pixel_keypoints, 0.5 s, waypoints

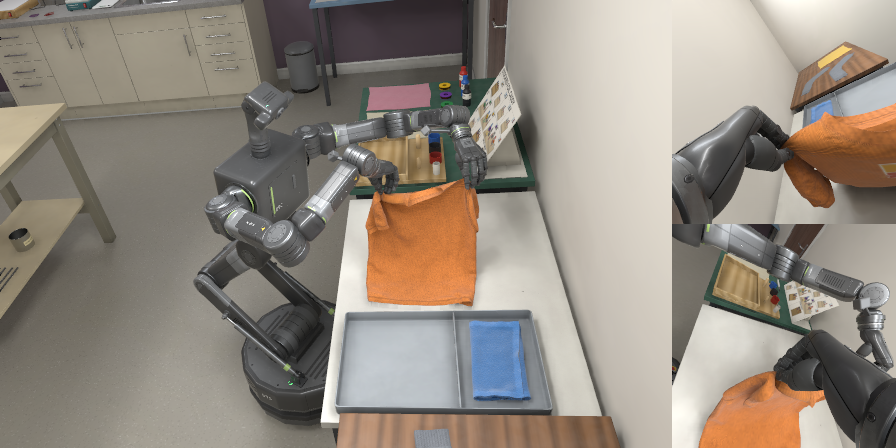R 137 -106 1741, 18 72 67, 51 -65 57, 0, tips 14 43 125, 22 51 126, 2 52 126, -13 47 122, -28 49 109. L 395 -119 1701, 16 96 23, -13 -21 97, 0, tips 15 -39 125, 22 -51 126, 5 -49 126, -13 -47 121, -27 -49 110. Base. Camera 1305, -13 -78 -61

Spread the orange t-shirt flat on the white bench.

R542405538544453536547447536t506536480i496478489m503488493 L627386534628441536631444537t504464481i497520490m500512493r500500500l500500500 B500500500
